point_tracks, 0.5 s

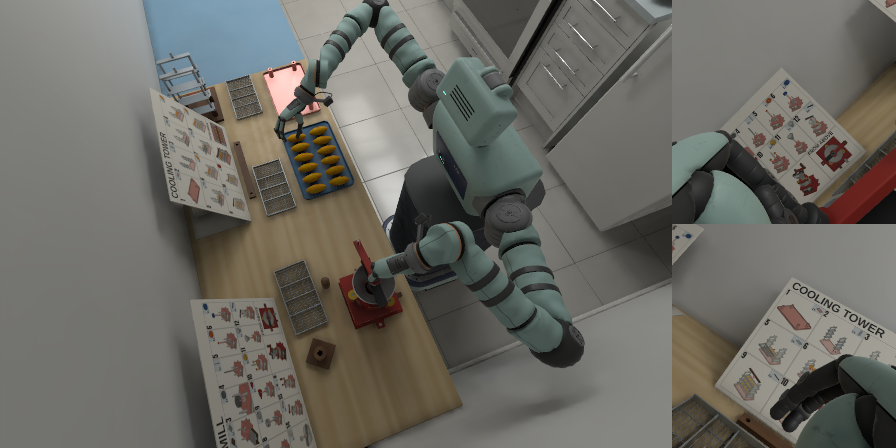R -142 -274 1061, -4 73 68, -89 28 -36, 31, tips 13 18 104, 18 61 105, 4 61 105. L 94 119 788, -19 40 90, 92 -25 30, 0, tips 18 -37 68, 15 -38 104, 5 -37 62. Base. Camera 1047, -3 -39 -92
0: (288.0, 98.2, 0.979)
1: (297.5, 134.3, 1.070)
2: (282.2, 137.3, 1.051)
3: (0.013, 0.018, 0.104)
4: (0.018, 0.061, 0.105)
5: (0.004, 0.061, 0.105)
10: (392.9, 258.2, 0.681)
11: (379.1, 272.5, 0.791)
12: (371.6, 275.1, 0.785)
13: (0.018, -0.037, 0.068)
14: (0.015, -0.038, 0.104)
15: (0.005, -0.037, 0.062)
base: (0.000, 0.000, 0.000)

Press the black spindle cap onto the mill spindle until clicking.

0: (287.4, 98.9, 0.978)
1: (297.0, 134.9, 1.069)
2: (281.7, 138.0, 1.051)
3: (0.013, 0.017, 0.104)
4: (0.017, 0.061, 0.105)
10: (392.6, 259.5, 0.678)
11: (379.7, 273.5, 0.789)
12: (372.1, 276.1, 0.783)
13: (0.018, -0.038, 0.068)
14: (0.014, -0.044, 0.106)
